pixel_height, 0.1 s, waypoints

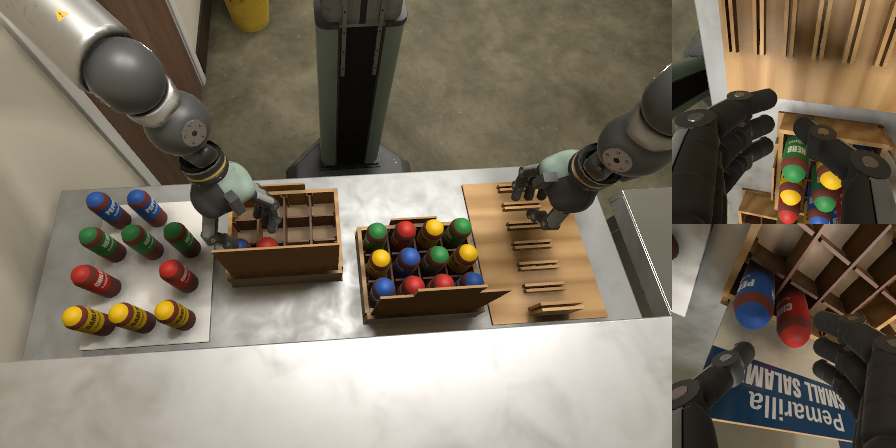R -142 609 247, 19 96 -21, 75 -1 67, 48, tips 0 -33 145, 23 31 147, 0 32 147, -23 31 146. L 348 598 295, -1 99 16, 5 16 -99, 15, tips 0 17 145, 23 -15 146, 0 -15 146, -23 -15 146. Base. Camera 769, 1 92 39, 100 -1 0

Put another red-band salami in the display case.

R227227174501500499501t500500500i500499500m500500500r500500500 L531202172500500500501t500500500i500500500m500500500r500500500 B500500501
